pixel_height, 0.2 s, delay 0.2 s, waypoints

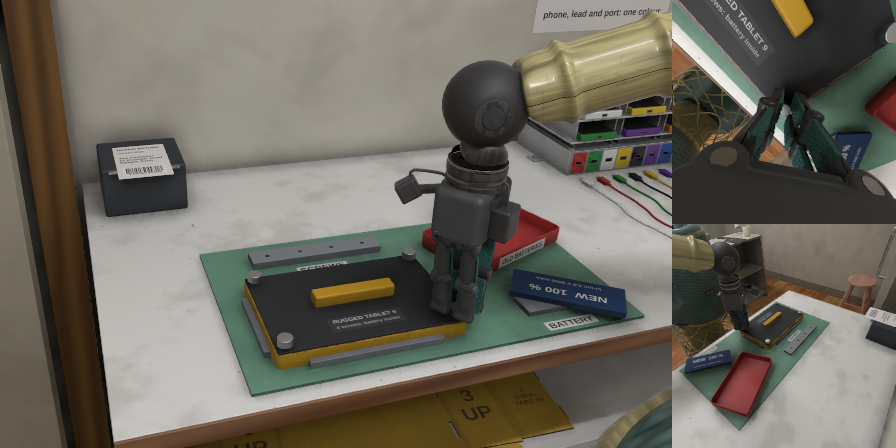R 162 461 694, 1 100 0, 57 0 82, 13. Camera 513, 2 47 88, 100 -5 0

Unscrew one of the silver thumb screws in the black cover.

R457297051500402500495
